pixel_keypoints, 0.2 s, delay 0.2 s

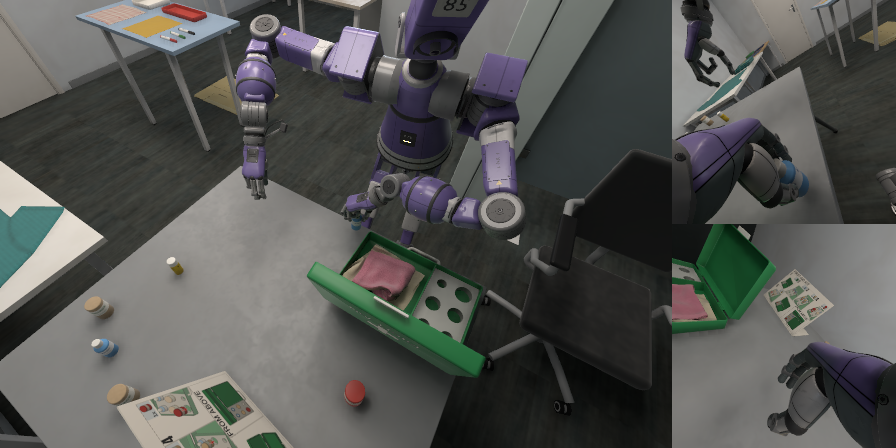R -230 -112 965, -2 61 79, -8 79 -61, 44, tips 15 17 124, 24 76 125, 6 77 125, -10 40 66. L 72 -22 1057, -1 61 79, 98 18 -12, 29, tips 15 -23 124, 23 -67 125, 6 -68 125, -10 -40 61. Base. Camera 1648, 1 -61 -79

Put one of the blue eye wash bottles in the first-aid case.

R420402500429433503425459497t500500500i500500500m500501500r500500500 L537459403537499414528496411t501482495i499509497m500510496r500499495 B500500500
